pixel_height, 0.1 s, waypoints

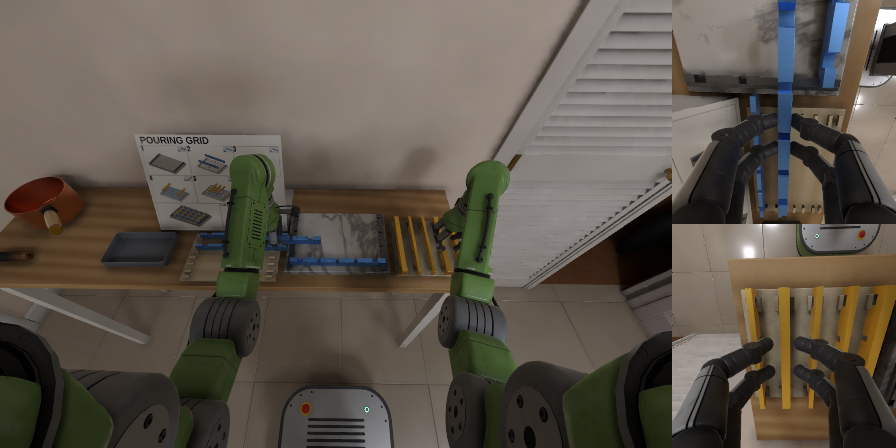R 329 650 417, 1 100 1, -100 1 1, 22, tips 18 -19 146, 18 19 146, -18 19 146, -18 -19 147. L -186 643 426, -3 100 0, 0 0 -100, 7, tips 18 12 145, 18 -11 146, -18 -11 146, -18 12 145. Base. Camera 718, 0 80 60, 100 0 0

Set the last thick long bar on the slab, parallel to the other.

R448241068499500501501t500499500i500500500m500500500r500500500 L305228075500500496493t500474485i500537475m500537476r500464477 B500500500
